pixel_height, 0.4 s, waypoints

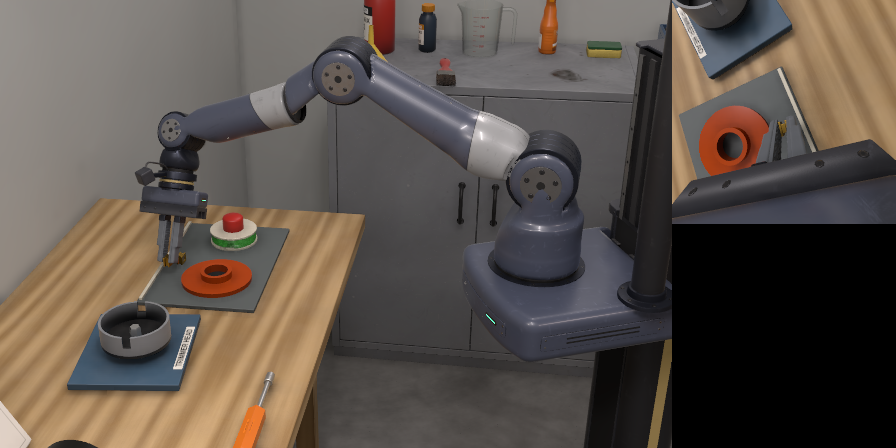R -315 816 1513, -13 89 -45, -96 0 28, 11. Base. Camera 864, -1 45 89, 100 2 0

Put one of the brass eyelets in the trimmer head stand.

R159229121498534503489 B500500500
